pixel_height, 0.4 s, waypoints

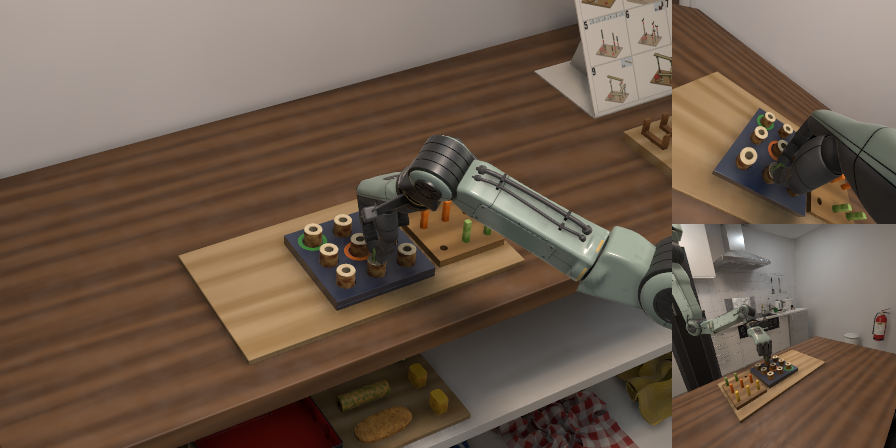R 98 1097 1301, 0 100 0, -41 0 91, 0, tips 19 45 149, 21 70 151, 8 53 80, -13 50 71. Camera 1174, 2 63 78, 100 -3 0

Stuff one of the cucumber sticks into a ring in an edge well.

R377248075500500500501t500498500i500502500m500500500r500500500
